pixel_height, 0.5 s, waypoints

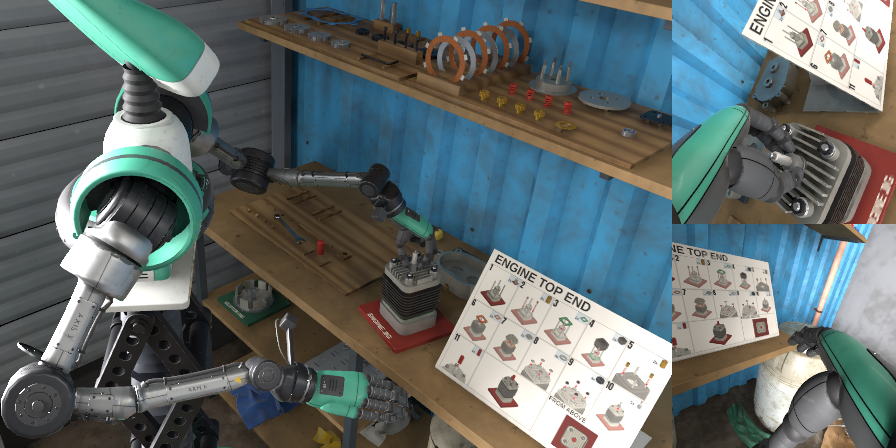R 98 872 824, 47 81 35, 88 -39 -27, 96, tips 15 -21 118, 21 115 119, 4 116 120, -12 116 116, -28 111 97. L 221 853 1245, 2 100 1, -99 1 12, 18, tips 20 -31 124, 23 -64 126, 5 -64 124, -10 -43 56, -22 -42 51. Base. Camera 1038, 2 52 85, 100 -5 0

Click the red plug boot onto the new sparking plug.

R367400166500500500499t500500500i500500500m500500499r500500500l500502499 L413260184500500500512t496507500i500494500m501495501r500502510l500502508 B500500500
